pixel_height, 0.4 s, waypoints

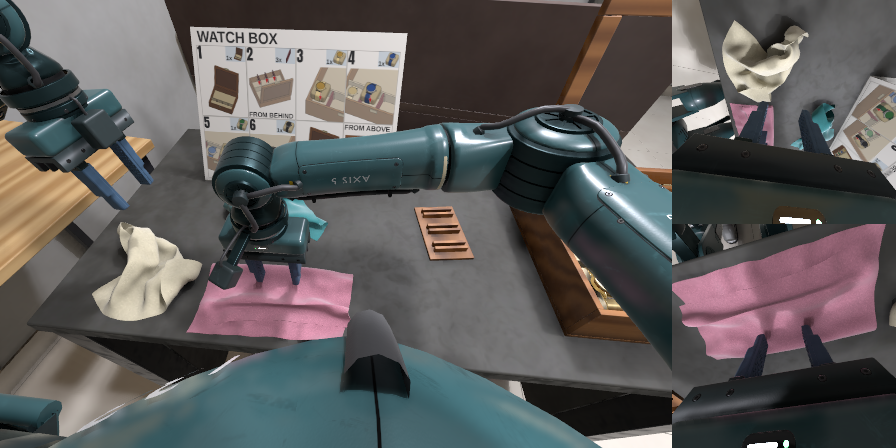R -94 402 243, 0 100 0, -100 0 9, 49. L -300 278 312, 14 99 -2, 23 -2 97, 44. Base. Head 6 49. Camera 429, 0 75 66, 100 0 0

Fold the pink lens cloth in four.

R276284017 L129188151 B500500500 E500500
